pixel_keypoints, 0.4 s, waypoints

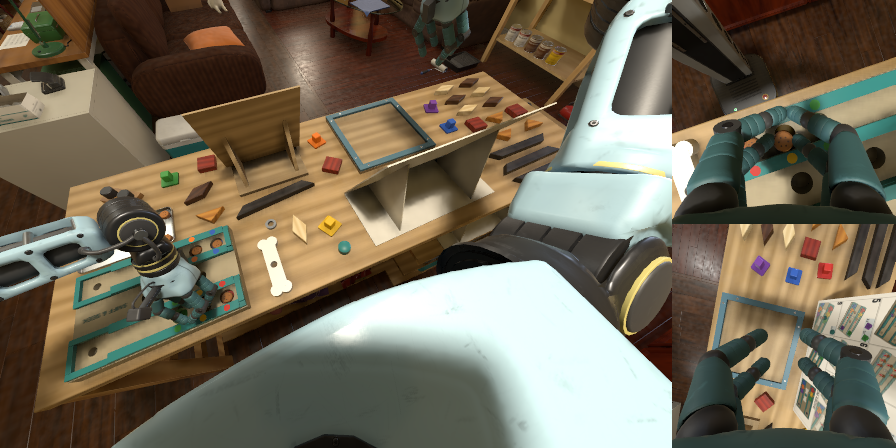R 239 -412 529, 27 26 93, 61 69 -38, 32, tips 19 -24 131, 19 24 131, -19 24 131, -19 -24 131. L -292 177 459, 3 81 59, -100 7 -4, 0, tips 19 10 128, 19 -5 127, -19 -18 131, -19 17 130. Base. Camera 557, 0 -48 -88

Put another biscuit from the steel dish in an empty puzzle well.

R609147500590232502609247497t500500500i500500500m500500500r500500500 L333574529349632525371629526t500513503i500482504m500495500r500506500 B500500500
